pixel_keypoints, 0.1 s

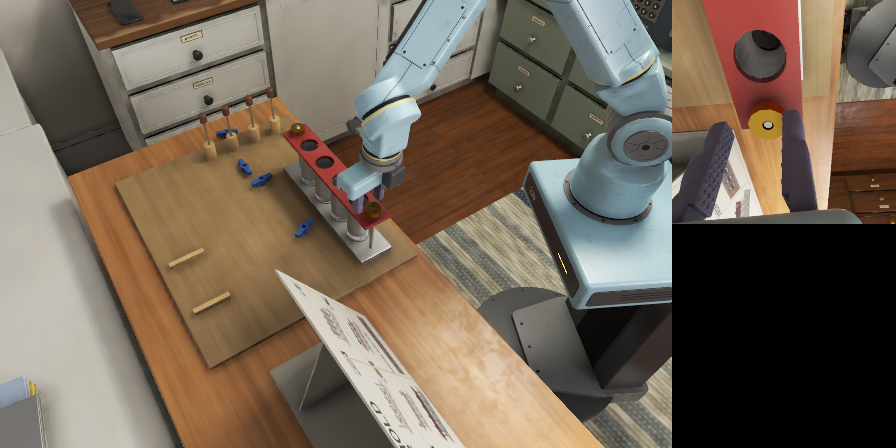R 71 -53 941, -2 60 80, 77 -50 39, 38. Camera 1703, -2 -65 -76

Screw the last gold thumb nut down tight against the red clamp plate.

R545379505532470498549440505
